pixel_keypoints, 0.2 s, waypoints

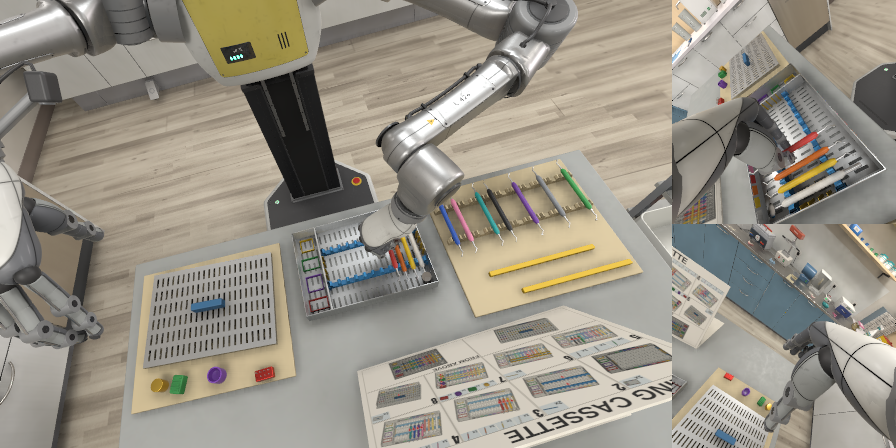R -278 61 390, 14 48 87, 21 84 -50, 104, tips 9 -10 133, 25 112 135, 7 113 135, -11 113 131. L 110 41 726, 33 42 85, 92 -36 -17, 0, tips 17 -40 134, 17 -61 136, 7 -48 68, -11 -46 61. Base. Camera 721, -15 -48 -87

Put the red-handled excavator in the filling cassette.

R150505500264509500248659500 L538496519t501493498i501507498m500500500r500501501 B500500500
